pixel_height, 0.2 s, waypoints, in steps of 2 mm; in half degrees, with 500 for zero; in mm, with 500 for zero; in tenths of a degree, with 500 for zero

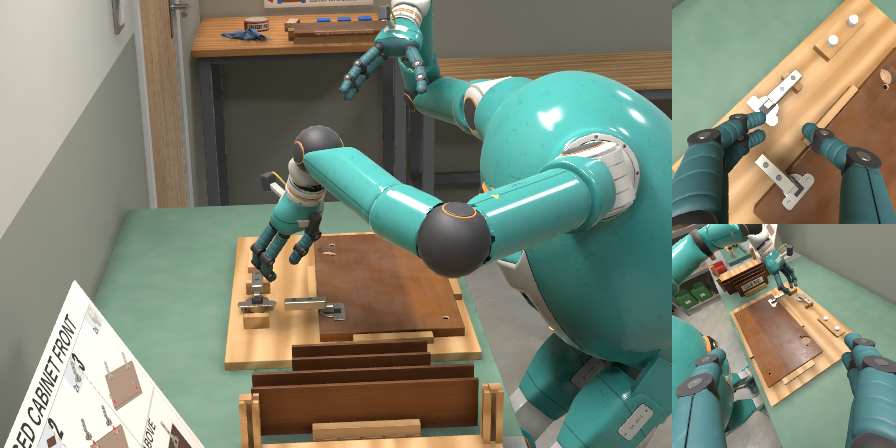R 74 493 1973, -28 61 -74, -89 13 44, 126, tips 0 -75 146, 12 74 147, -12 74 147. L -103 687 1635, -28 89 35, 73 -4 69, 40, tips 0 29 145, 12 -28 146, -12 -28 147. Base. Camera 1585, -1 36 93, 100 3 0

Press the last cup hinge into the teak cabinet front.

R383087546 L275260448502518502501t500500500i500500500m500500500 B500500500
